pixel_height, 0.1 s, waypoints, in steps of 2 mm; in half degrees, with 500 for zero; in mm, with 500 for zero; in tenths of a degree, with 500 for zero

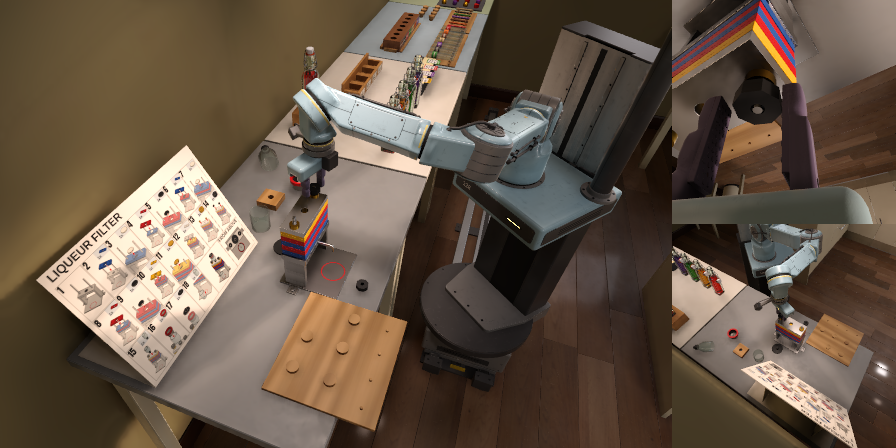R -30 628 794, 0 100 1, 64 -1 76, 37. Base. Camera 1689, 1 69 72, 100 -1 0

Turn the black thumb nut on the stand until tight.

R316181530500459499498 B500500500
